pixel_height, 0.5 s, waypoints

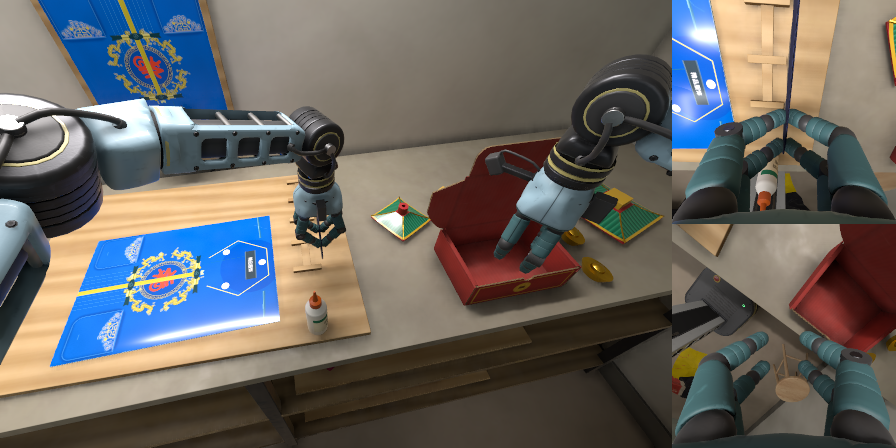R 269 356 283, 0 100 0, 65 0 76, 32, tips 19 -24 131, 19 24 131, -19 24 131, -19 -24 131. L -33 463 401, 0 100 1, 98 0 20, 0, tips 19 8 128, 19 -3 127, -19 -6 128, -19 6 128. Base. Head 0 47. Camera 578, 0 73 68, 100 0 0

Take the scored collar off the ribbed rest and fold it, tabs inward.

R519247223500500500499t500500500i500500500m500500500r500500500 L300215189499560500500t500484491i500523484m500526482r500473481 B500500500
